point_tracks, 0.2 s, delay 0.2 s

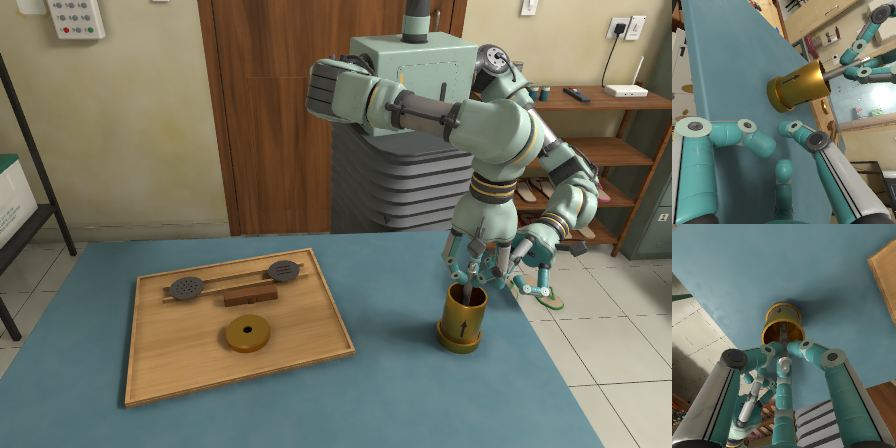R 216 82 714, -1 83 55, -60 -45 66, 7, tips 0 -10 146, 11 6 146, -10 6 146. L 305 111 830, -72 61 -32, -25 -66 -71, 9, tips 0 0 147, 16 -9 108, -16 -10 109. Base. Camera 1402, 1 -83 -55
0: (485.4, 210.5, 0.648)
1: (477.3, 278.9, 0.705)
2: (463.7, 269.9, 0.723)
3: (0.000, -0.010, 0.146)
4: (0.011, 0.006, 0.146)
5: (-0.010, 0.006, 0.146)
10: (536.8, 242.1, 0.869)
11: (499.7, 278.1, 0.820)
12: (499.5, 287.0, 0.840)
13: (0.000, 0.000, 0.147)
14: (0.016, -0.009, 0.108)
15: (-0.016, -0.010, 0.109)
base: (0.000, 0.000, 0.000)

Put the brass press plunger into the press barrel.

0: (484.5, 214.9, 0.653)
1: (475.1, 281.5, 0.712)
2: (464.8, 274.7, 0.726)
3: (0.000, 0.001, 0.141)
4: (-0.003, -0.003, 0.138)
5: (0.003, -0.003, 0.138)
10: (536.8, 241.8, 0.869)
11: (499.7, 277.8, 0.820)
12: (499.5, 286.8, 0.840)
13: (0.000, -0.001, 0.146)
14: (0.016, -0.009, 0.109)
